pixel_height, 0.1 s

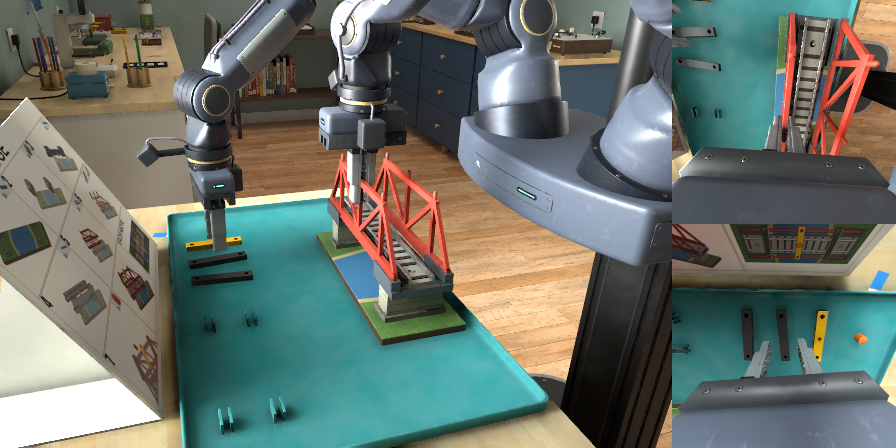R -186 394 799, 0 100 0, -39 0 92, 38. L 38 295 742, 0 100 -1, 96 1 29, 5. Base. Camera 444, 0 42 91, 100 -1 0

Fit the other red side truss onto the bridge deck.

R215236050 L359195144500500500495 B500500500
